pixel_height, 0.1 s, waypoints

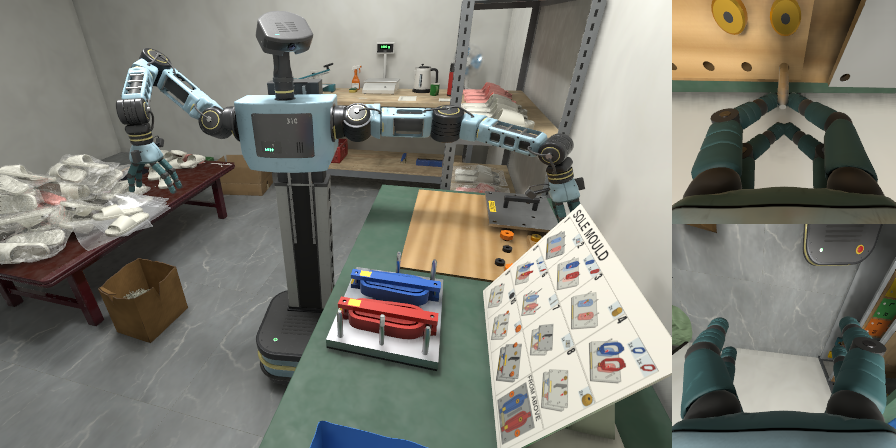R -559 406 1011, 0 100 0, 99 0 -12, 112, tips 19 -66 131, 19 66 131, -19 66 131, -19 -66 131. L 646 504 900, 36 93 -10, 28 0 96, 6, tips 19 10 131, 19 -12 131, -19 -5 130, -19 5 130. Base. Camera 603, -1 48 88, 100 3 0

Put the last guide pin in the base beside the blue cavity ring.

R154185198500500500500 L568211129500501500494t500490496i500516493m500512494r500488494 B500500500
